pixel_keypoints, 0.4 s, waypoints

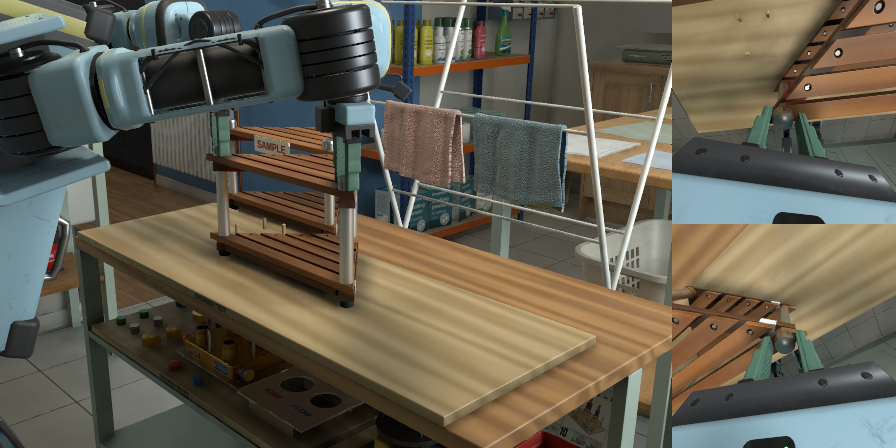R 16 -68 1216, 1 95 30, 35 28 -89, 33. L -211 -140 1455, 0 96 29, 38 26 -89, 34. Base. Camera 510, 0 -96 -29

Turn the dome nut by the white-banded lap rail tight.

R509315499504430485515433515 L381285500398386512371383489 B500500500
